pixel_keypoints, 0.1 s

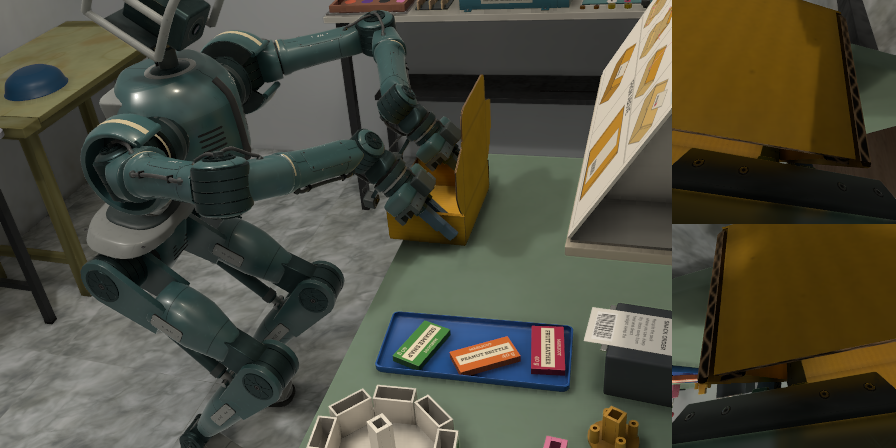R 202 9 1355, 75 65 12, 36 -55 76, 9. L 271 -94 1507, 74 66 14, 35 -56 75, 10. Base. Camera 1529, -14 -83 -53

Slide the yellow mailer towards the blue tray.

R558440502607512504610502501 L587364502633421499631430502 B500500500
